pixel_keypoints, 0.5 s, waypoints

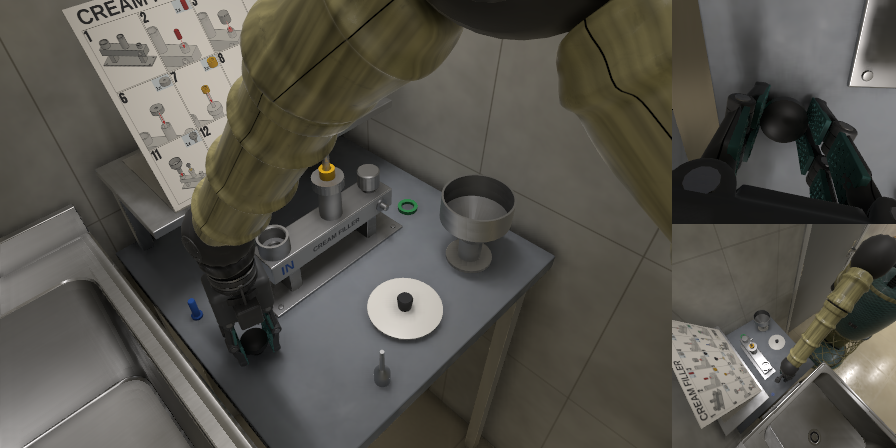R -124 175 746, 6 73 69, 89 -35 29, 39. Camera 666, -7 -72 -69

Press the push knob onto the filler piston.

R403486422403589432436569430
